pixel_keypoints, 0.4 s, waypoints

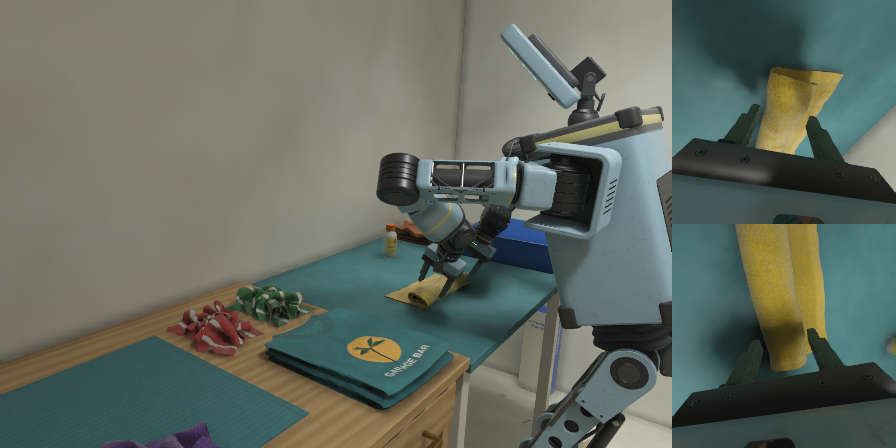R 385 147 1631, -46 83 33, -70 -56 45, 63. L 278 177 1501, -22 76 61, -71 -56 43, 65. Base. Camera 1381, 2 -97 -24

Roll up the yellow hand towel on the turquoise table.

R640533506632591504610569505 L606557507581589506605615505 B500500500
